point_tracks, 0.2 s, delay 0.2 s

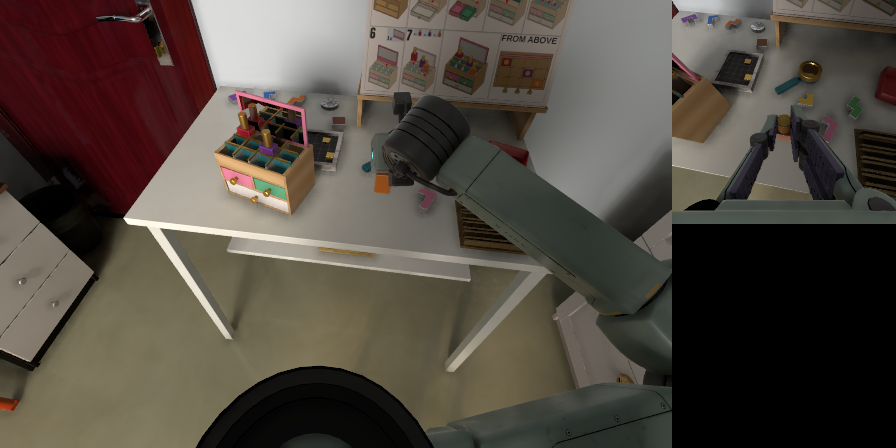R 94 -114 603, -2 -9 100, 100 -2 1, 16. Base. Camera 542, 0 -64 -77
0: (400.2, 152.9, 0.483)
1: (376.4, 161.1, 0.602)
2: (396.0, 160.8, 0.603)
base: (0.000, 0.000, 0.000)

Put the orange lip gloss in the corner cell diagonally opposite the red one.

0: (335.2, 120.0, 0.459)
1: (331.2, 134.5, 0.579)
2: (348.3, 135.5, 0.578)
